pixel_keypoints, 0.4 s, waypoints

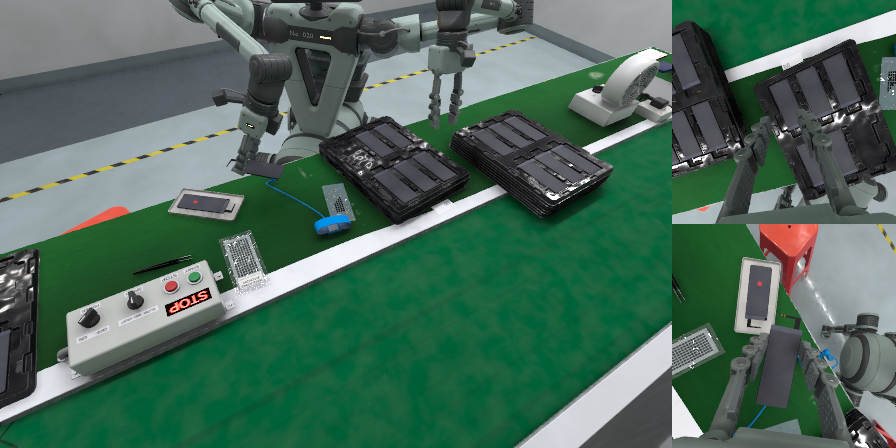R -210 -150 814, -38 54 75, 24 -72 64, 47. L 262 -257 844, 8 82 57, -92 28 -28, 39. Camera 631, 2 -65 -76

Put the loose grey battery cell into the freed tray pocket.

R482324567462383580477367563 L606284578600360568612352568
